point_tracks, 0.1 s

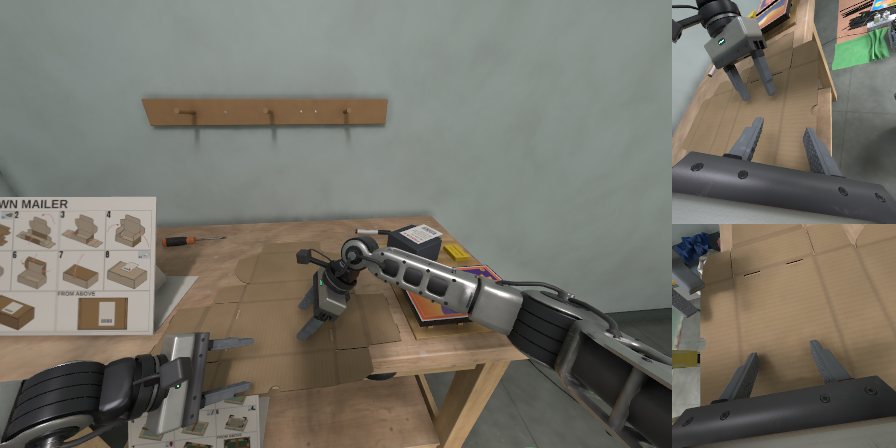R -71 211 517, -57 75 33, -10 -46 88, 70. L -161 241 400, 62 26 74, 5 93 -37, 56. Base. Camera 1332, 0 -88 -47
0: (333.6, 281.8, 0.477)
1: (302.4, 335.5, 0.477)
2: (303.5, 302.1, 0.556)
10: (159.5, 379.7, 0.311)
11: (239.6, 389.0, 0.386)
12: (243.8, 338.4, 0.413)
base: (0.000, 0.000, 0.000)

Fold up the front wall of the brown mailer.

0: (334.0, 285.1, 0.481)
1: (303.2, 338.4, 0.481)
2: (304.1, 304.7, 0.560)
10: (155.2, 407.2, 0.298)
11: (238.5, 413.1, 0.371)
12: (242.5, 358.8, 0.402)
